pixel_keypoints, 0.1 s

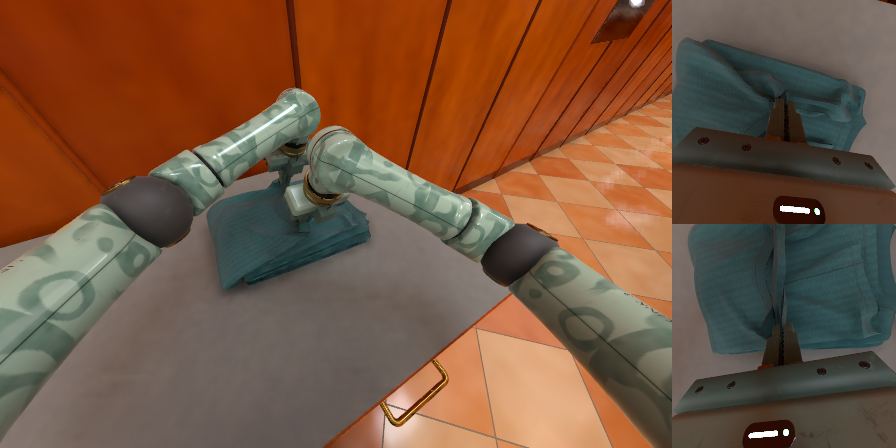R -69 -15 495, -35 36 87, 84 -30 46, 3. L -137 -121 600, -31 43 85, 84 -30 45, 3. Base. Head 0 45. Camera 1218, 0 -71 -71

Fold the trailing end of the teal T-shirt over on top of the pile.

R484449499465490502472487496 L454384499451430497446432503 B512479500
